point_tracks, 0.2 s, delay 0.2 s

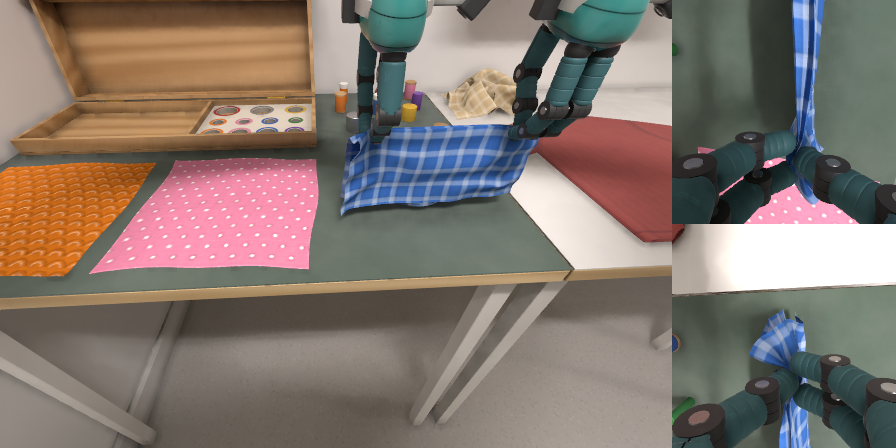R 215 -119 334, 0 61 79, 5 79 -61, 0, tips 0 0 145, 12 12 147, -12 13 146. L 45 -114 332, -1 60 80, 6 80 -60, 0, tips 0 14 144, 12 -1 144, -12 2 145. Base. Head -3 42. Camera 264, 0 -74 -67
0: (597.3, -11.2, 0.239)
1: (519.0, 114.4, 0.340)
2: (526.7, 124.5, 0.328)
3: (0.000, 0.000, 0.145)
4: (0.012, 0.012, 0.147)
5: (-0.012, 0.013, 0.146)
10: (393.0, -7.5, 0.236)
11: (376.0, 128.0, 0.326)
12: (373.5, 117.6, 0.338)
13: (0.000, 0.014, 0.144)
14: (0.012, -0.001, 0.144)
15: (-0.012, 0.002, 0.145)
base: (0.000, 0.000, 0.000)
head: (-0.053, 0.733)

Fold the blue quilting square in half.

0: (589.5, 29.5, 0.243)
1: (511.5, 136.0, 0.349)
2: (518.3, 147.8, 0.338)
3: (0.000, 0.009, 0.140)
4: (0.012, 0.003, 0.143)
5: (-0.012, 0.005, 0.144)
10: (390.1, 33.5, 0.238)
11: (372.5, 152.0, 0.334)
12: (370.3, 139.8, 0.345)
13: (0.000, 0.008, 0.142)
14: (0.012, -0.001, 0.143)
15: (-0.012, 0.008, 0.143)
